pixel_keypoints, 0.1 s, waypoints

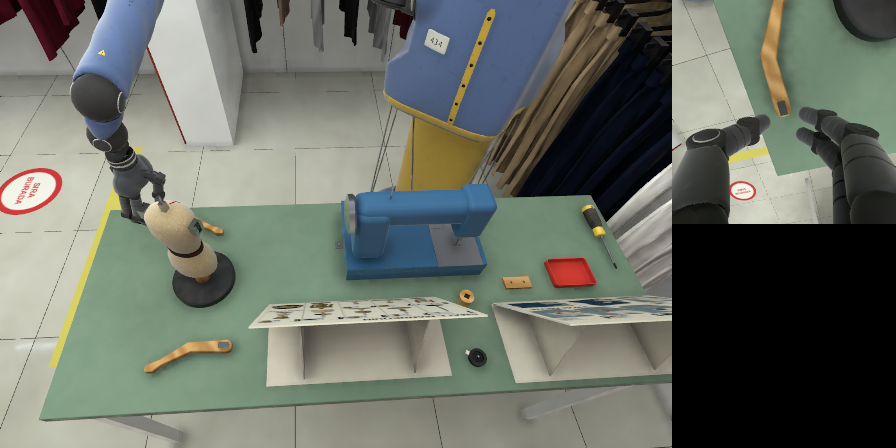R -495 -41 1026, -3 58 82, -25 79 -56, 35, tips 0 -30 176, 15 29 178, -15 28 178. Base. Camera 904, 3 -57 -82

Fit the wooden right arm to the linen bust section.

R302438515324472511315492516t500501500i500499500m500500500 B500500500
